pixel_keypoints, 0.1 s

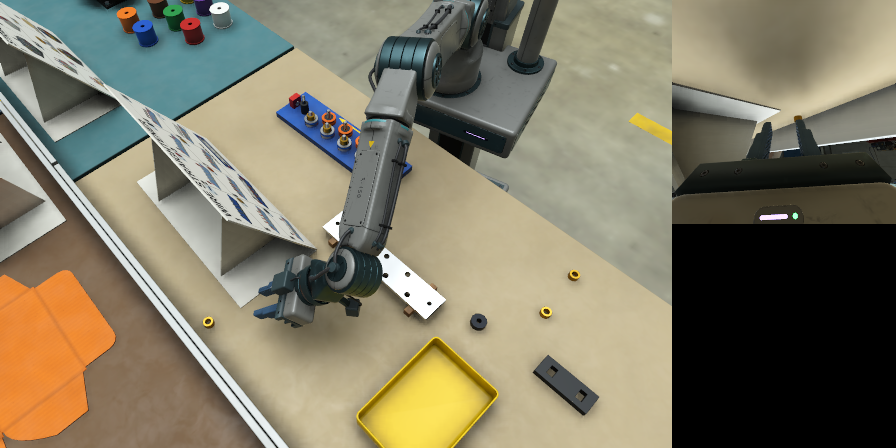R -131 143 904, -71 31 64, -12 84 -54, 34. Base. Camera 883, -4 -55 -83

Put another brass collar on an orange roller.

R439594525393610504393651503 B500500500
